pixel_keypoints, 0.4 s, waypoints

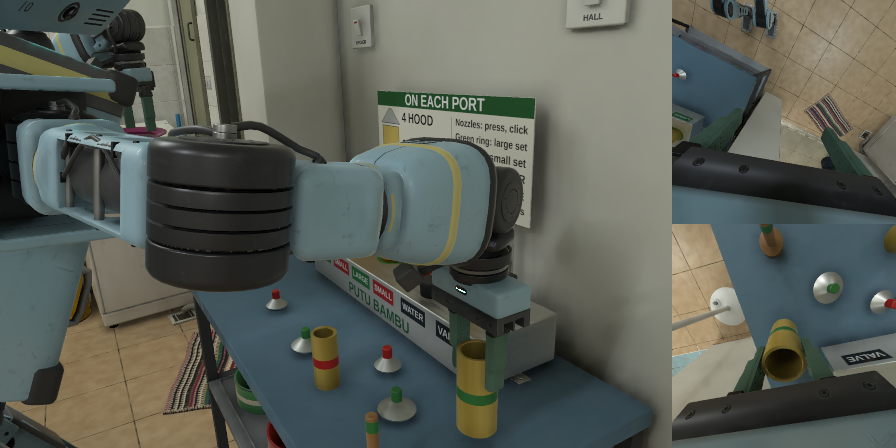R 167 170 623, 7 95 30, -46 -24 86, 47. L -441 -224 1186, 6 95 31, -66 -19 73, 110. Base. Camera 463, -7 -95 -30

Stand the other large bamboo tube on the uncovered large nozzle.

R578455653593592658569572633 L295268500 B500500500
